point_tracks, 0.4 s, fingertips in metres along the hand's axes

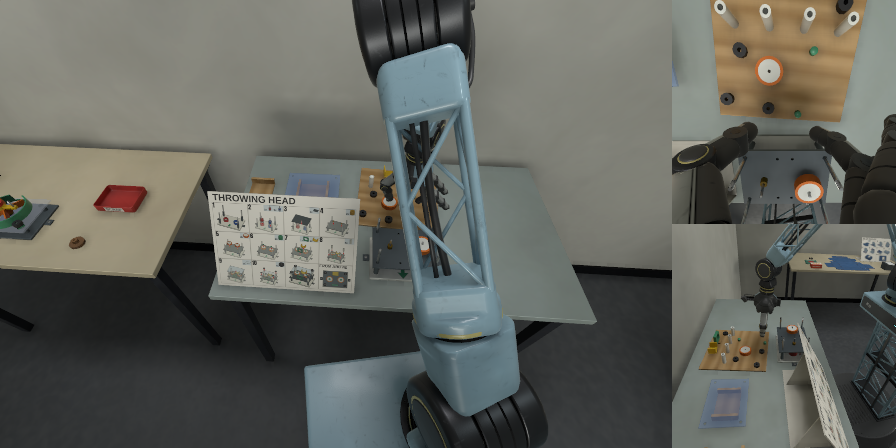R 223 -85 1024, 1 55 84, 99 10 -7, 70, tips 0 -48 174, 30 125 157, 0 45 177, -30 125 157. Base. Camera 1714, 0 -62 -79
0: (411.0, 171.2, 0.924)
1: (389.9, 195.4, 1.027)
2: (417.8, 197.9, 1.021)
3 thumb: (0.000, -0.048, 0.174)
4 index: (0.030, 0.125, 0.157)
5 middle: (0.000, 0.045, 0.177)
6 ring: (-0.030, 0.125, 0.157)
base: (0.000, 0.000, 0.000)

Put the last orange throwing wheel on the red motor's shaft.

0: (397.2, 171.9, 1.014)
1: (379.6, 191.8, 1.123)
2: (405.0, 195.6, 1.112)
3 thumb: (0.000, -0.048, 0.175)
5 middle: (0.000, 0.045, 0.176)
6 ring: (-0.030, 0.124, 0.157)
